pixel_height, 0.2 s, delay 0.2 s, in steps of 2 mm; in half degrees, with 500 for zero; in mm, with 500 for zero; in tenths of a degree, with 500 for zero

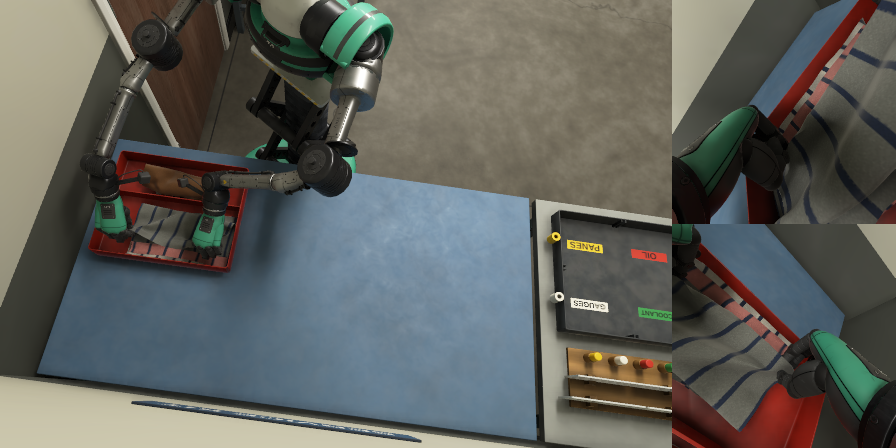R -487 1210 436, 0 99 10, 3 10 -99, 0, tips 14 45 121, 22 54 125, 4 56 124, -12 51 122, -28 53 109. L -269 1240 385, 8 97 -23, 37 18 91, 0, tips 21 -44 80, 19 -40 121, 6 -44 75, -10 -40 66, -22 -39 60. Base. Camera 2083, 6 93 36, 100 -7 0

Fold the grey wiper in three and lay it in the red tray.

R129227436t503511495i499491496m500498499l500500500 L207247421t500500500i500500500m500500500r500500500l500500500
